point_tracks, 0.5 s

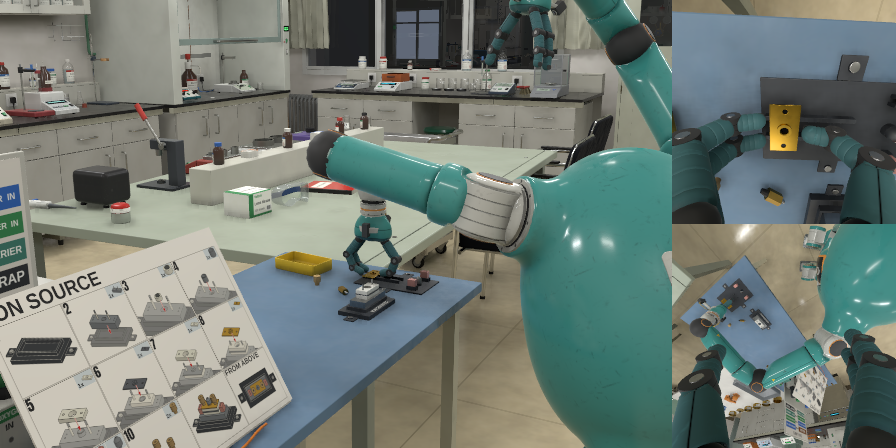R 343 -314 1484, -22 97 12, 48 22 -85, 126, tips 0 -75 146, 12 74 147, -12 74 147. L 86 120 1810, 1 97 25, 86 12 -50, 35, tips 0 26 129, 12 -26 130, -12 -26 130. Base. Camera 567, -1 -97 -24
0: (530.7, -5.3, 1.469)
1: (489.9, 56.5, 1.546)
2: (541.9, 59.5, 1.422)
3: (0.000, -0.075, 0.146)
4: (0.012, 0.074, 0.147)
5: (-0.012, 0.074, 0.147)
10: (372.2, 224.4, 1.781)
11: (382.5, 276.3, 1.797)
12: (361.6, 272.7, 1.824)
13: (0.000, 0.026, 0.129)
14: (0.012, -0.026, 0.130)
15: (-0.012, -0.026, 0.130)
base: (0.000, 0.000, 0.000)

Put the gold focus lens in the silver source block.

10: (372.2, 224.4, 1.780)
11: (380.5, 275.9, 1.799)
12: (363.5, 272.9, 1.821)
13: (0.000, 0.021, 0.129)
14: (0.012, -0.023, 0.131)
15: (-0.012, -0.023, 0.131)
